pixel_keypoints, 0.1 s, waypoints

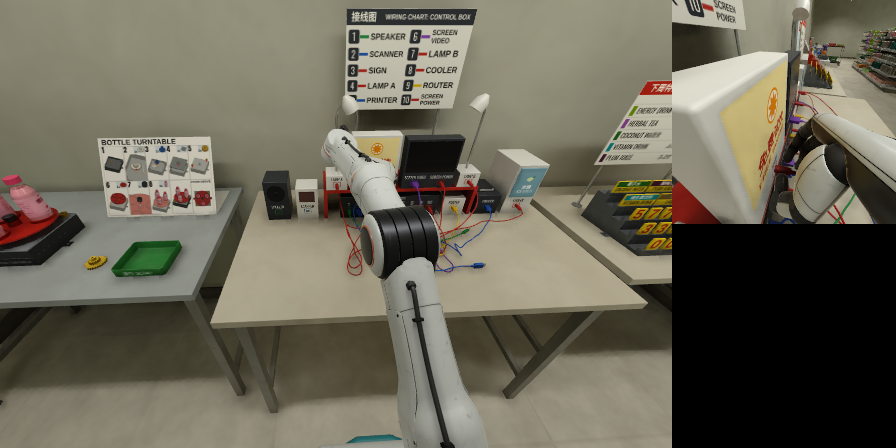R 144 -137 970, 1 36 93, 100 1 -1, 10, tips 24 44 155, 25 89 157, 9 61 103, -14 56 89, -31 56 83. Base. Head -3 37. Camera 622, 0 -80 -60

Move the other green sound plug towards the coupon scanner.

R542415485535442486540442487t500502500i500499500m500501502r500500502l501500502 B500500500 E500502
